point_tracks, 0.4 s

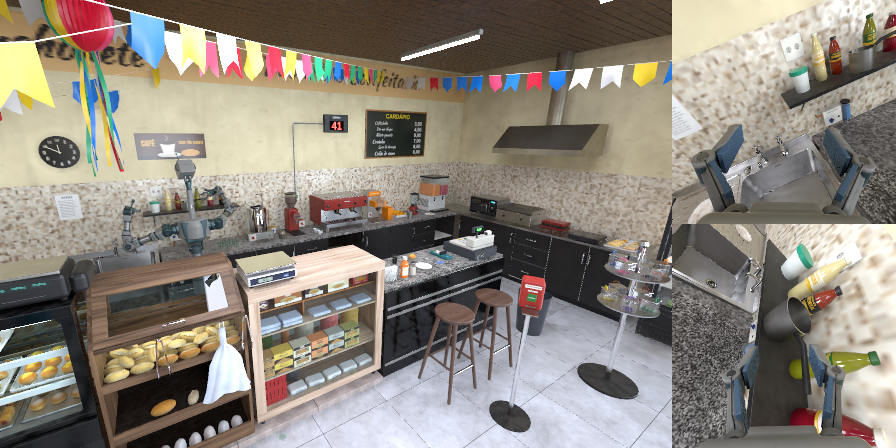R -1558 -311 3692, -90 42 11, -36 -87 34, 63. L -1968 -151 3096, -33 -18 93, 88 29 37, 96. Base. Camera 1295, 0 -96 -27
0: (209.9, 191.8, 3.679)
1: (201.8, 199.3, 3.678)
2: (200.3, 193.3, 3.706)
10: (129.8, 209.3, 2.985)
11: (139.7, 209.4, 3.117)
12: (126.5, 205.7, 3.075)
base: (0.000, 0.000, 0.000)

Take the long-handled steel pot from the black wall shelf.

0: (211.3, 192.9, 3.719)
1: (204.0, 199.6, 3.748)
2: (202.7, 193.0, 3.762)
